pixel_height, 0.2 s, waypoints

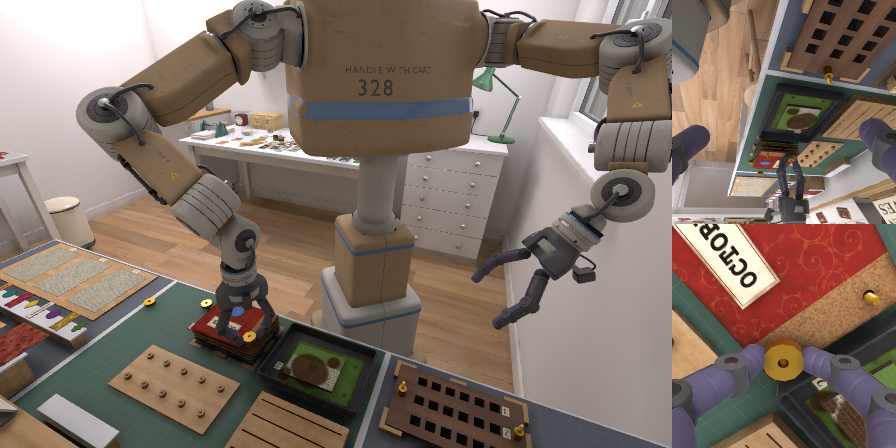R -166 498 449, 0 100 1, 88 0 48, 19, tips 0 -18 146, 0 17 146. L 267 365 418, -57 82 5, -9 0 -100, 95, tips 0 56 146, 0 -55 147. Base. Camera 560, 1 48 88, 100 -1 0

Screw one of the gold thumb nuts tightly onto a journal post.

R249335061499557500485t500509497i500484495 L488296196500500500501t500500500i500500500 B500500500
